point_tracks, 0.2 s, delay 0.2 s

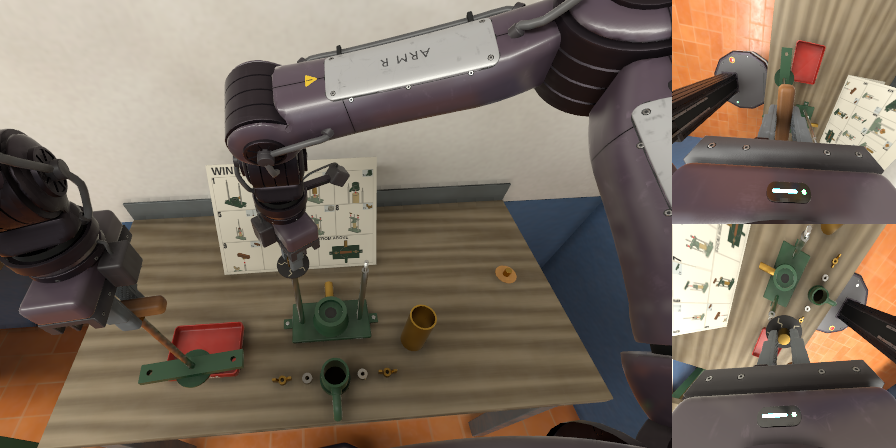R -73 55 541, 0 64 77, 57 63 -53, 17. L -247 105 393, 0 64 77, -16 -76 63, 19. Base. Head -10 50. Camera 781, 0 -64 -77
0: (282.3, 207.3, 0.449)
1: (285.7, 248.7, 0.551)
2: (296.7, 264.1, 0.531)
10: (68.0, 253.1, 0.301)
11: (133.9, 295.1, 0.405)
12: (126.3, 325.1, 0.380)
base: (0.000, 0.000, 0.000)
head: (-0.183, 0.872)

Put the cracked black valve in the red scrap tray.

0: (285.6, 206.8, 0.449)
1: (288.4, 248.8, 0.550)
2: (298.9, 263.2, 0.531)
10: (71.1, 251.1, 0.298)
11: (134.5, 300.9, 0.397)
12: (130.7, 316.3, 0.384)
base: (0.004, 0.013, 0.039)
